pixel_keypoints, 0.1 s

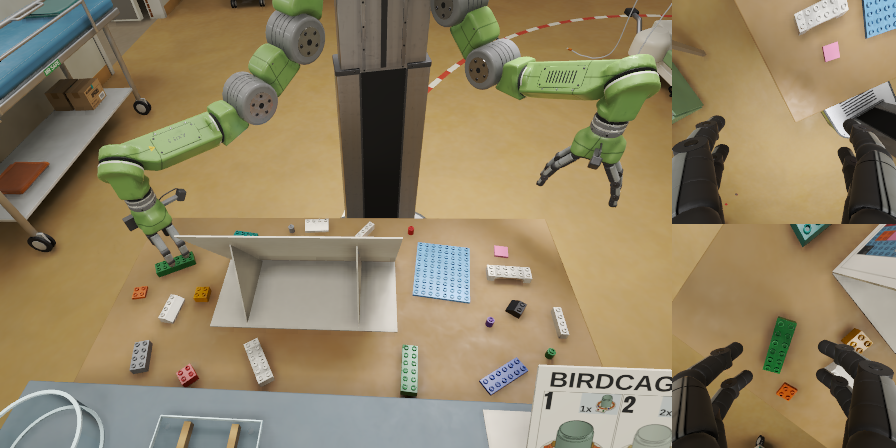R -406 56 976, 7 68 73, 67 51 -54, 84, tips 18 -53 147, 18 46 147, -18 46 147, -18 -46 147. L 545 -85 905, 7 68 73, -85 -35 40, 126, tips 18 74 147, 18 -74 147, -18 -74 147, -18 74 147. Base. Camera 802, -7 -68 -73

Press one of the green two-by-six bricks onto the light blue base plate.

R313485513329518512337555511t500508500i500495500m500495500r500505500 L761377500 B500500500
